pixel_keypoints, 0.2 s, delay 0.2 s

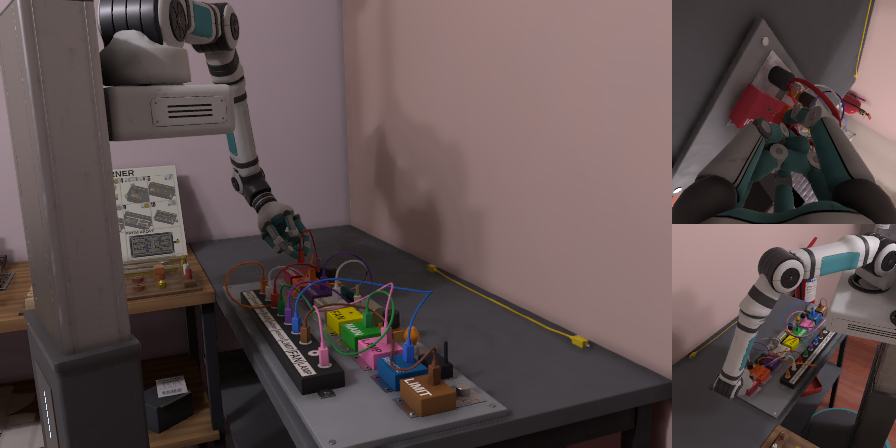R -92 71 1519, 54 75 -39, -6 -42 -90, 15, tips 0 11 131, 13 -4 147, -14 -19 85, -8 10 146, 15 8 111. Base. Camera 445, -4 -98 -19

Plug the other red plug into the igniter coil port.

R438492499462550498462544502t500508491i493505496m501502508r508494494l504499492 B500500500
